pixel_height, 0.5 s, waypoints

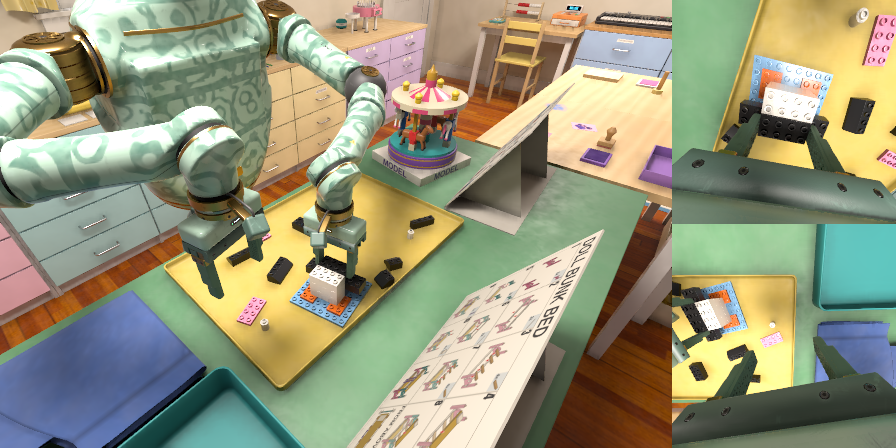R -158 400 394, 0 100 1, -51 1 -86, 79. L -9 520 526, -1 100 -1, -86 0 51, 63. Base. Camera 598, -1 62 78, 100 1 0

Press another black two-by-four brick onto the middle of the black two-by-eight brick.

R237270197500500500500 L334267067501500500490 B500500500
